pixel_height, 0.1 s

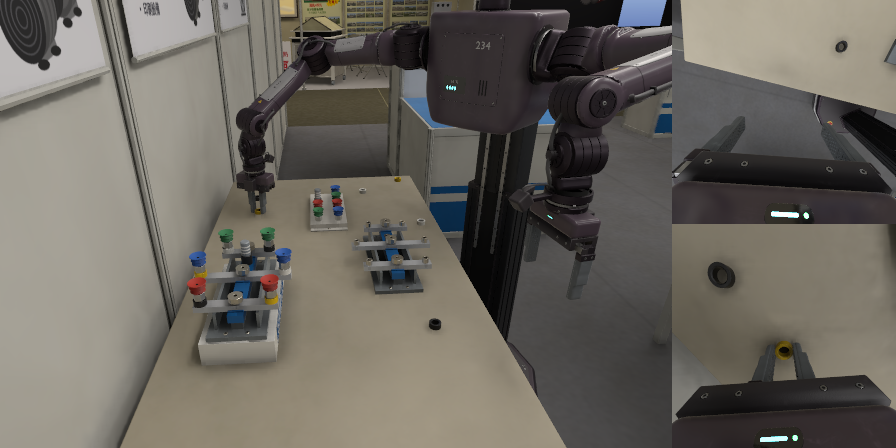R -262 594 1350, 0 100 0, 94 0 -35, 25. L 356 419 664, 0 100 0, -20 0 98, 110. Base. Camera 609, -1 44 90, 100 2 0

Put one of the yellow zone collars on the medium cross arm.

R258208016500500500475 L550271191 B500500500
